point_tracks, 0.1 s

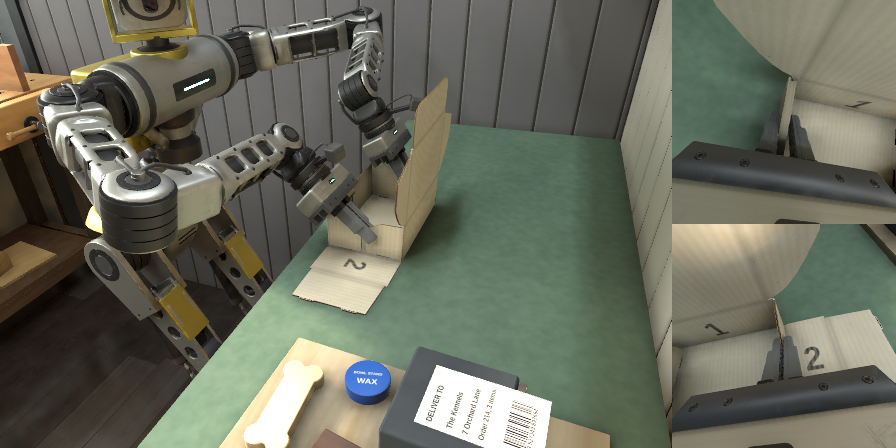R 56 17 830, 72 70 5, -42 49 -77, 2. L 151 -81 987, 53 81 25, -43 50 -75, 15. Base. Camera 492, -4 -85 -52
0: (317.1, 182.7, 0.824)
1: (371.0, 229.6, 0.839)
2: (366.2, 236.3, 0.821)
10: (380.6, 130.4, 0.957)
11: (408.2, 186.1, 0.974)
12: (413.6, 178.4, 1.000)
base: (0.000, 0.000, 0.000)

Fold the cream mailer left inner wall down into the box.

0: (316.2, 183.4, 0.823)
1: (370.4, 230.2, 0.836)
2: (366.0, 236.2, 0.821)
10: (381.6, 132.1, 0.960)
11: (409.1, 187.4, 0.978)
12: (413.7, 180.6, 1.002)
